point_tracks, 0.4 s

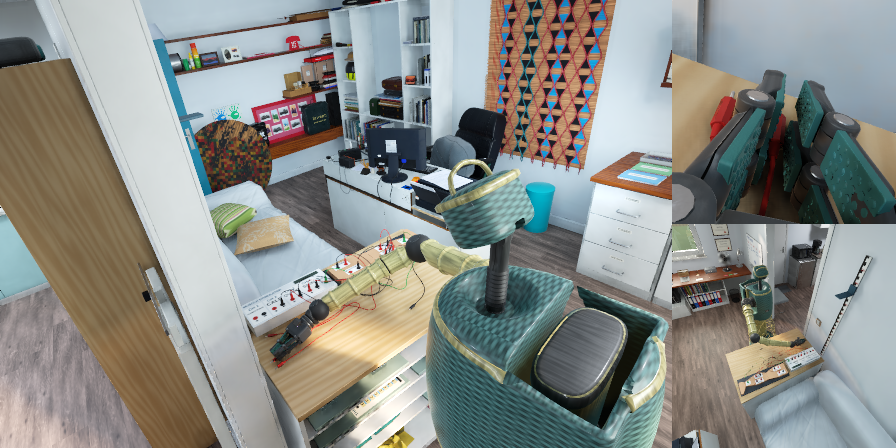R -227 499 1466, -68 63 -37, -65 -29 70, 11. Base. Camera 1954, -13 -87 -48
0: (298.8, 328.8, 1.510)
1: (278.9, 353.7, 1.455)
2: (274.5, 349.4, 1.477)
base: (0.000, 0.000, 0.000)

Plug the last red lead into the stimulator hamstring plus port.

0: (298.0, 327.1, 1.510)
1: (278.0, 351.9, 1.460)
2: (275.1, 349.2, 1.473)
